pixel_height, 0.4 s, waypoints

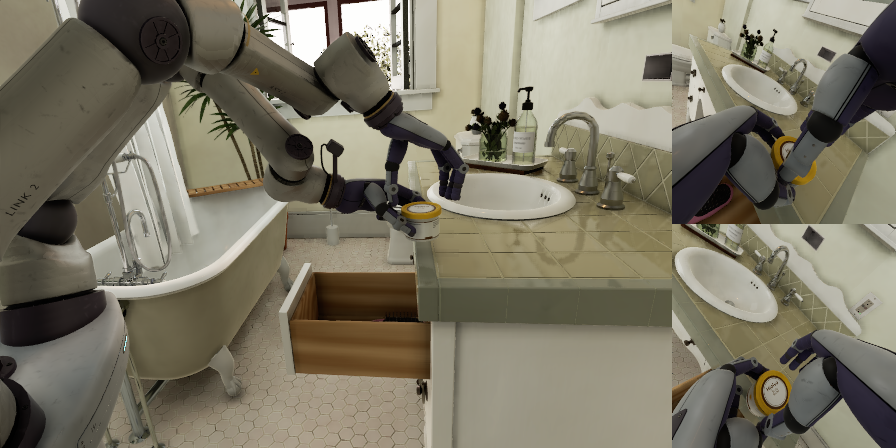R 135 189 675, 2 100 0, 98 -2 21, 82, tips 16 2 137, 27 100 138, 6 101 138, -16 101 134. L 133 235 678, 75 46 -48, -52 -5 -85, 54, tips 5 -15 136, 25 -84 138, 5 -86 138, -11 -28 71. Camera 527, -2 33 94, 100 7 0

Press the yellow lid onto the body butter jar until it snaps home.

R418201322502500500499t500500500i500500500m500500500r500500500 L419217292500500500485t508460490i499519496m500521494r500500500
